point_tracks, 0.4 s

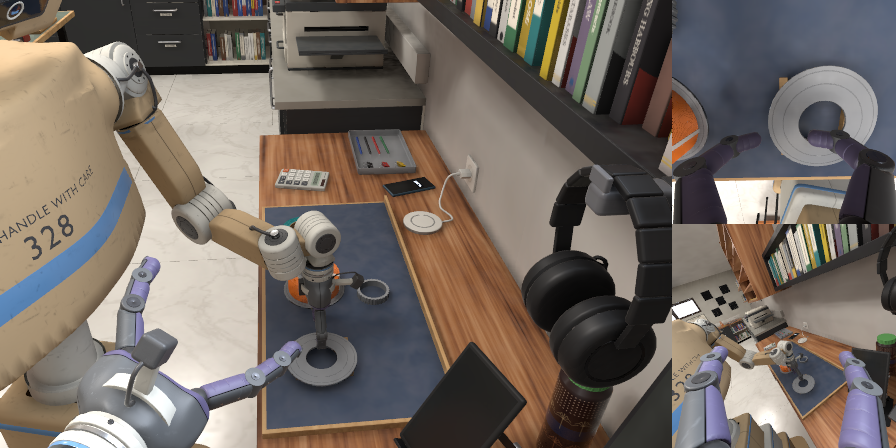R -105 79 500, 30 -46 84, 86 50 -4, 126, tips 0 -74 146, 0 74 147. L -35 216 1130, -1 84 54, 13 54 -83, 48, tips 0 33 130, 0 -32 131. Base. Camera 850, 1 -84 -54
0: (136.6, 410.7, 0.400)
1: (147.1, 270.0, 0.503)
2: (287.7, 353.4, 0.498)
3: (0.000, -0.074, 0.146)
4: (0.000, 0.074, 0.147)
10: (316.8, 283.7, 1.065)
11: (319.2, 342.5, 1.102)
12: (315.5, 318.9, 1.158)
13: (0.000, 0.033, 0.130)
14: (0.000, -0.032, 0.131)
base: (0.000, 0.000, 0.000)

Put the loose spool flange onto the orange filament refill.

0: (136.4, 410.8, 0.400)
1: (146.9, 270.2, 0.503)
2: (287.6, 353.5, 0.498)
10: (317.3, 278.8, 1.059)
11: (319.4, 338.2, 1.096)
12: (315.6, 314.6, 1.153)
